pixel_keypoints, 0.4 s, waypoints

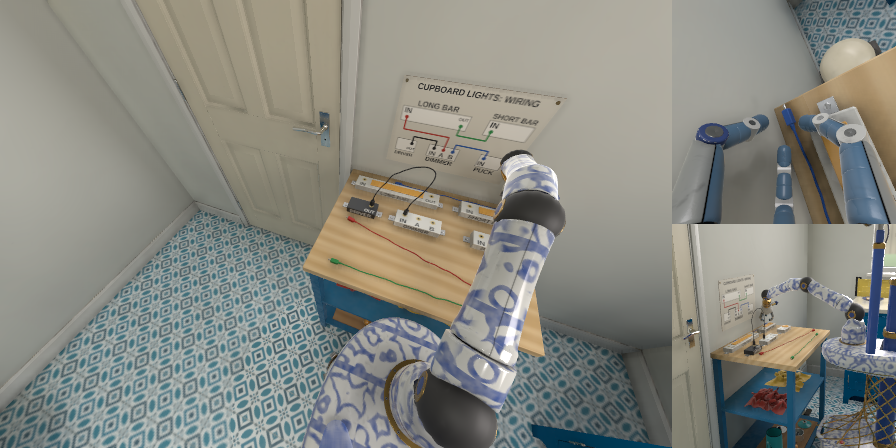R 658 -69 800, 61 40 68, -78 48 41, 40, tips 0 -28 146, 24 14 146, -24 14 147. Base. Camera 660, 0 -60 -80

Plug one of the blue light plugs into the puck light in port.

R682445502691464507676475500t500502500i498499500m503498499 B500500500
